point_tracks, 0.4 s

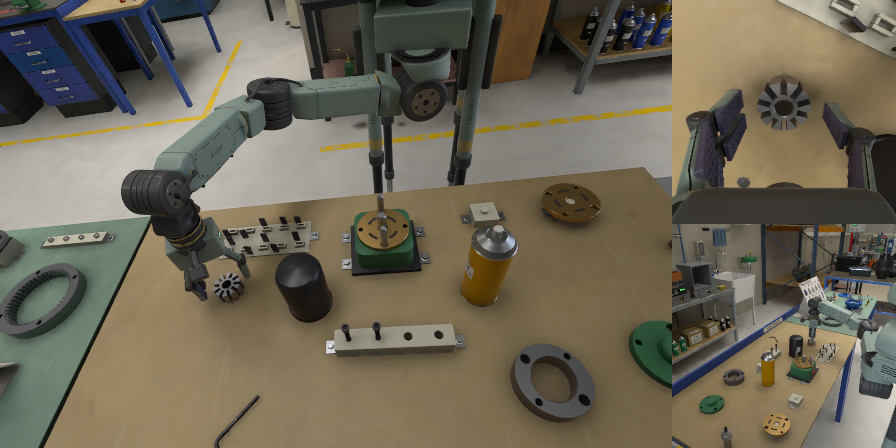R -227 113 689, 15 65 75, 92 -36 13, 80. Base. Camera 600, -15 -65 -75
0: (195.1, 243.0, 0.599)
1: (198.1, 288.3, 0.682)
2: (246.0, 269.4, 0.695)
base: (0.000, 0.000, 0.000)

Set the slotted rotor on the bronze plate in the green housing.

0: (199.6, 248.9, 0.611)
1: (211.4, 289.1, 0.697)
2: (239.9, 277.5, 0.705)
